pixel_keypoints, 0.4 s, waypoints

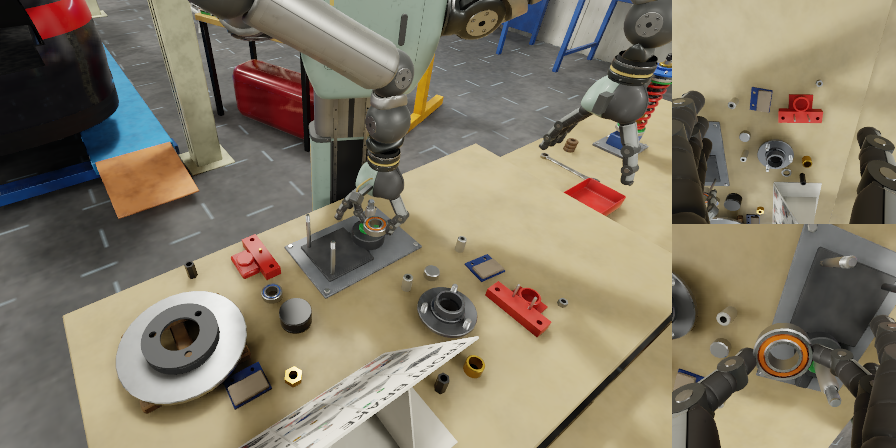R 85 -4 831, -2 74 67, -84 -38 39, 43, tips 0 -32 144, 23 79 145, 0 29 146, -23 79 145. L 467 -125 730, 1 74 68, 53 57 -63, 126, tips 0 76 145, 23 -74 147, 0 -74 147, -23 -74 147. Base. Camera 707, 1 -74 -67

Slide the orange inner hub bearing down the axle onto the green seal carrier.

R539380584545451586524446567t500528490i500500500m500460482r500500500 L780305501 B500500500
